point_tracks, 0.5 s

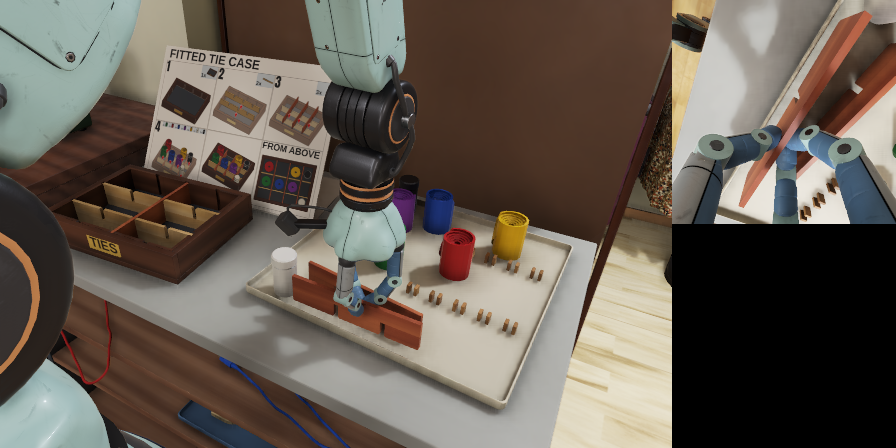R 32 99 646, -1 85 53, 53 -45 72, 0, tips 0 -10 146, 5 5 145, -5 5 146. Base. Camera 488, 1 -85 -53
0: (364.0, 220.4, 0.582)
1: (356.2, 304.9, 0.639)
2: (364.0, 296.1, 0.654)
3: (0.000, -0.010, 0.146)
4: (0.005, 0.005, 0.145)
5: (-0.005, 0.005, 0.146)
base: (0.000, 0.000, 0.000)

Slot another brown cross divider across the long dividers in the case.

0: (342.8, 147.4, 0.556)
1: (324.4, 249.6, 0.599)
2: (356.8, 227.7, 0.640)
3: (0.000, 0.021, 0.122)
4: (-0.028, -0.016, 0.110)
5: (0.029, -0.018, 0.109)
